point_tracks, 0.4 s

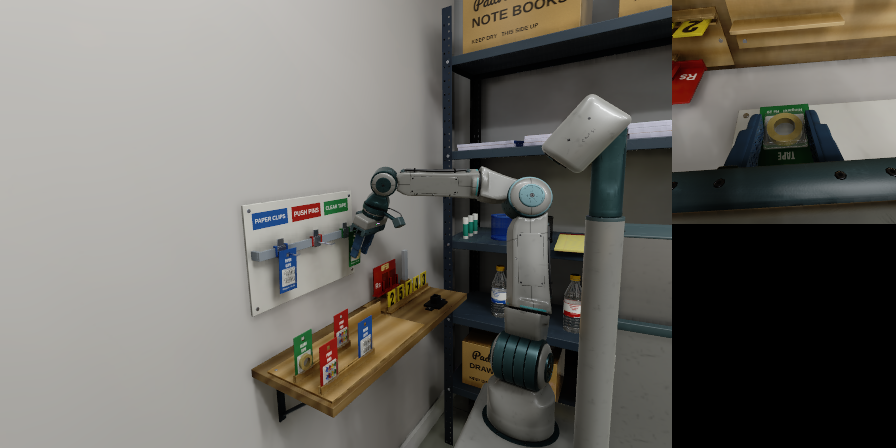R 69 80 1071, -28 87 40, -62 16 -77, 41. Camera 470, -5 -99 -15
0: (371.5, 214.4, 1.023)
1: (364.2, 248.1, 1.094)
2: (352.5, 252.6, 1.048)

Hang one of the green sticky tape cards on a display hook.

0: (367.4, 214.5, 1.031)
1: (360.2, 248.0, 1.102)
2: (348.8, 252.3, 1.057)
